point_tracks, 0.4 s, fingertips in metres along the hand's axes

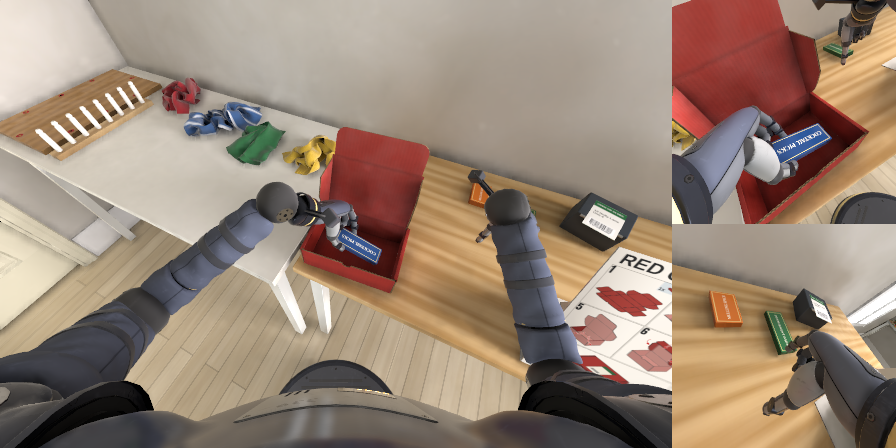R 427 20 670, 6 50 86, 93 -33 13, 62, tips 15 -6 124, 15 99 125, 7 44 74, -10 40 67, -21 40 59. L 28 34 612, 31 71 63, -58 67 -47, 24, tips 14 -19 124, 15 -72 125, 7 -45 63, -10 -43 56, -22 -42 51. Base. Head 0 55. Camera 1430, 0 -57 -82
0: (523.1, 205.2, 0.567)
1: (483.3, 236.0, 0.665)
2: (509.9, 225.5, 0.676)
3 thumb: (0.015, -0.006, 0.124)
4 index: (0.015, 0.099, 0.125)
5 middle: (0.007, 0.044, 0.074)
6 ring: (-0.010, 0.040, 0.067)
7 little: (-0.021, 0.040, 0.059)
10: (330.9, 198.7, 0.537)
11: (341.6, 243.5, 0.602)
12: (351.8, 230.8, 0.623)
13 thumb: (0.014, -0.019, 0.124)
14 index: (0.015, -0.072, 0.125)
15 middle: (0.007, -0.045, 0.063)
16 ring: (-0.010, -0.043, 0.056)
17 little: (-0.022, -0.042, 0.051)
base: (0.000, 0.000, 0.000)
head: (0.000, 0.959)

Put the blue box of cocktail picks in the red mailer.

0: (541.0, 196.8, 0.582)
1: (496.7, 224.4, 0.685)
2: (527.6, 222.3, 0.684)
3 thumb: (0.014, -0.006, 0.124)
5 middle: (0.007, 0.043, 0.074)
6 ring: (-0.011, 0.040, 0.066)
10: (335.7, 210.6, 0.585)
11: (345.0, 248.2, 0.657)
12: (351.3, 240.3, 0.671)
13 thumb: (0.016, -0.034, 0.121)
14 index: (0.017, -0.057, 0.122)
17 little: (-0.021, -0.042, 0.050)
head: (-0.001, 0.959)
